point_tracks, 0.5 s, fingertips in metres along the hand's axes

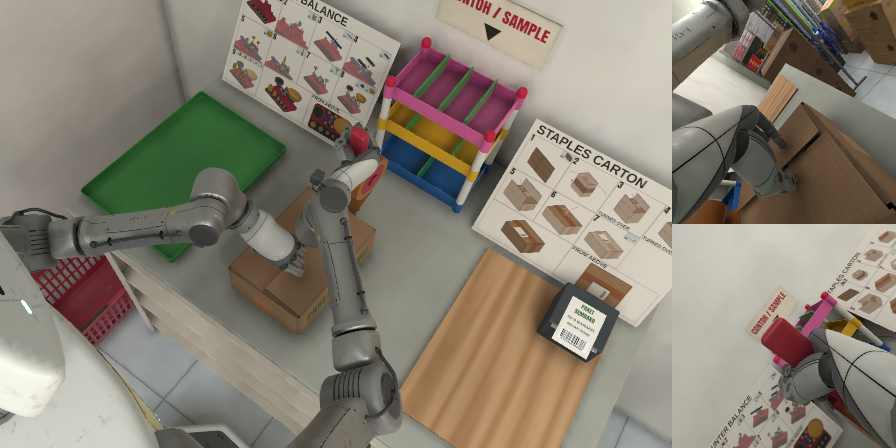R 27 -199 1182, -23 -84 49, 97 -17 16, 0, tips 23 65 113, 22 41 77, 6 37 75, -10 34 73. L -101 79 1202, 20 31 93, -79 -51 34, 24, tips 14 -24 133, 16 -82 135, 7 -47 79, -11 -44 70. Base. Camera 2024, 6 -50 -86
0: (363.7, 171.5, 1.123)
1: (343.8, 124.4, 1.180)
2: (353.5, 123.0, 1.183)
3 thumb: (0.023, 0.065, 0.113)
4 index: (0.022, 0.041, 0.077)
5 middle: (0.006, 0.037, 0.075)
6 ring: (-0.010, 0.034, 0.073)
10: (267.8, 245.3, 1.091)
11: (277.3, 255.9, 1.210)
12: (293.9, 267.4, 1.195)
13 thumb: (0.014, -0.024, 0.133)
14 index: (0.016, -0.082, 0.135)
15 middle: (0.007, -0.047, 0.079)
16 ring: (-0.011, -0.044, 0.070)
base: (0.000, 0.000, 0.000)

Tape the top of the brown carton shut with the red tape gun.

0: (362.6, 160.9, 1.087)
1: (342.2, 112.8, 1.144)
2: (352.2, 111.2, 1.147)
3 thumb: (0.026, 0.077, 0.104)
4 index: (0.024, 0.053, 0.058)
5 middle: (0.008, 0.048, 0.066)
6 ring: (-0.009, 0.045, 0.053)
10: (267.4, 246.2, 1.096)
11: (275.7, 255.9, 1.216)
12: (294.1, 268.7, 1.200)
13 thumb: (0.013, -0.019, 0.134)
14 index: (0.016, -0.083, 0.135)
